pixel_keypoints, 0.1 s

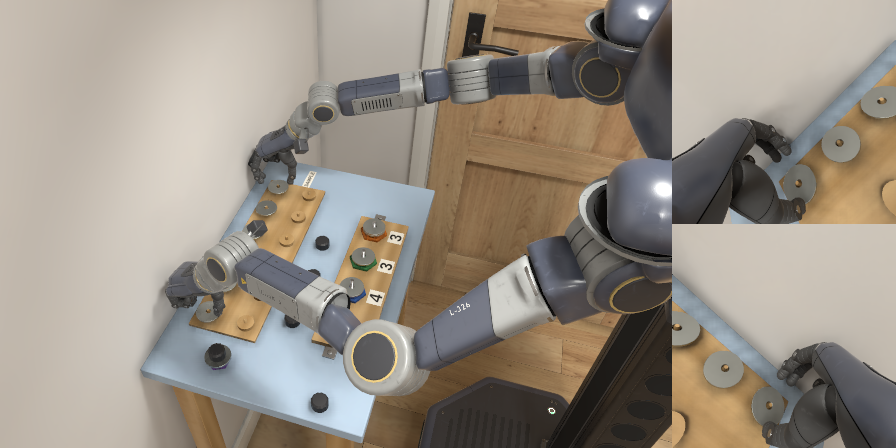R -139 -106 1350, 0 70 72, -99 -11 12, 51, tips 15 14 125, 24 80 125, 6 80 125, -10 41 66, -21 39 59. L -250 148 1102, 1 70 72, 87 35 -35, 51, tips 15 -14 125, 24 -80 125, 6 -80 125, -10 -40 66, -22 -39 59. Base. Camera 935, 0 -70 -72

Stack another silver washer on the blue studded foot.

R435368500453432501426429499t500500500i500499500m500500500r500500499l500500500 L356554500383629499352604502t500500500i500501500r500500500l500500500 B500500500
